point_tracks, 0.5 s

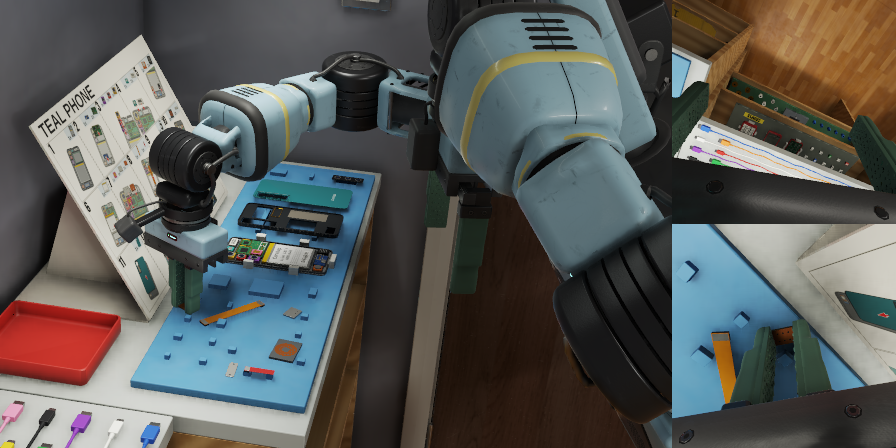R -204 104 1362, -7 89 45, -78 -33 53, 15. L 100 18 888, -7 89 45, 10 46 -88, 110. Base. Camera 744, 7 -89 -45
0: (184.8, 220.6, 1.308)
1: (193.8, 304.1, 1.353)
2: (175.6, 294.5, 1.372)
10: (465.8, 116.6, 0.833)
11: (464.2, 281.0, 0.830)
12: (434.5, 211.0, 0.945)
base: (0.000, 0.000, 0.000)

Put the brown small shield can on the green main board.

0: (187.1, 208.5, 1.307)
1: (195.4, 292.4, 1.352)
2: (179.0, 283.2, 1.370)
10: (465.7, 116.6, 0.834)
11: (464.1, 280.9, 0.830)
12: (434.4, 211.0, 0.945)
